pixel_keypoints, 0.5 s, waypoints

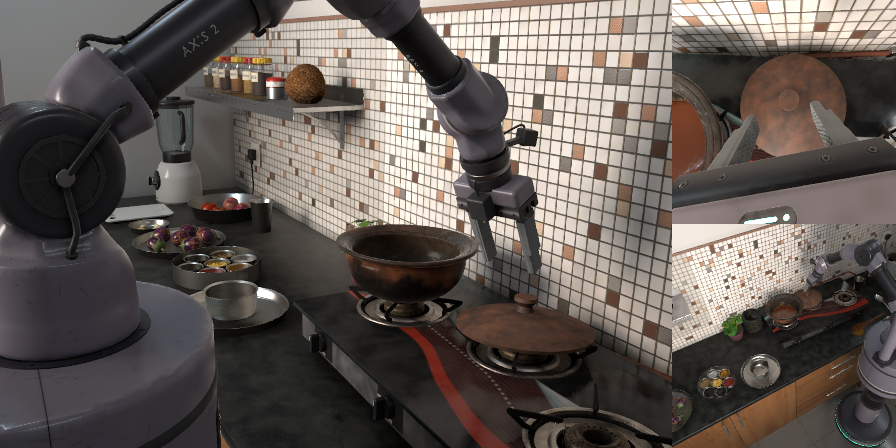R 270 51 1030, 33 81 49, 65 18 -74, 70. Camera 559, 0 -97 -26

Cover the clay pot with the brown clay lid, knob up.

R664466502657552501706571501
